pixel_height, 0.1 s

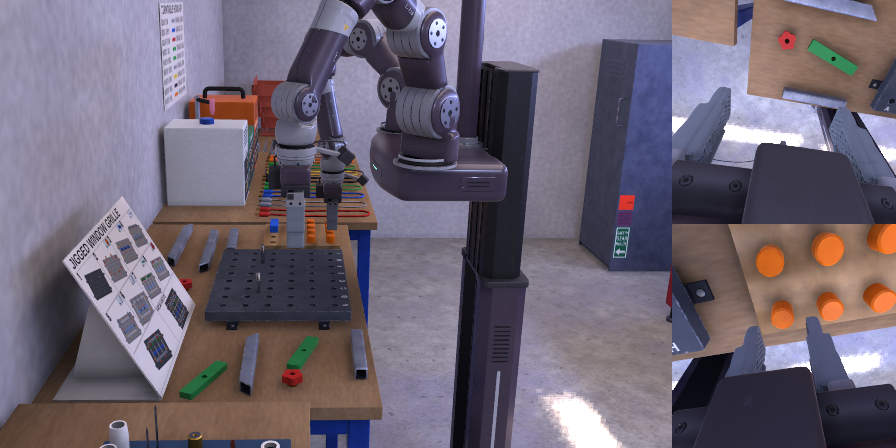R -2 614 2023, 0 100 0, -4 0 100, 40. L -64 391 1237, 0 100 0, -4 0 100, 94. Base. Camera 692, 0 29 96, 100 -2 0

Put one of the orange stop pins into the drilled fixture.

R331223075 L295230301500500500500 B500500500
